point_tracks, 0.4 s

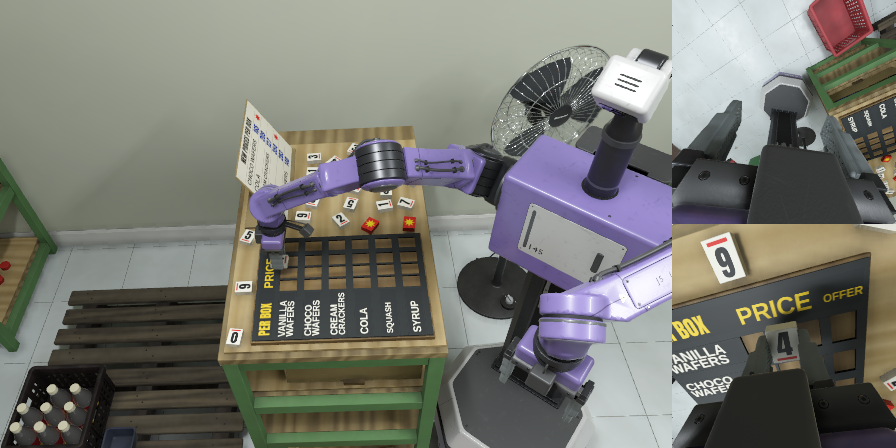R -149 90 1511, 4 66 75, 5 -75 66, 33. L 311 259 899, 5 66 75, -77 -45 45, 94. Base. Camera 1262, -5 -66 -75
0: (272.2, 227.3, 1.421)
1: (276.5, 265.8, 1.493)
2: (278.8, 249.8, 1.528)
10: (555.0, 352.0, 0.810)
11: (503.5, 369.8, 0.925)
12: (572.0, 412.8, 0.874)
base: (0.000, 0.000, 0.000)

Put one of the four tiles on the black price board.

0: (280.9, 234.3, 1.427)
1: (286.1, 267.5, 1.510)
2: (286.4, 261.0, 1.524)
10: (554.5, 351.6, 0.810)
11: (503.1, 369.6, 0.925)
12: (571.5, 412.5, 0.874)
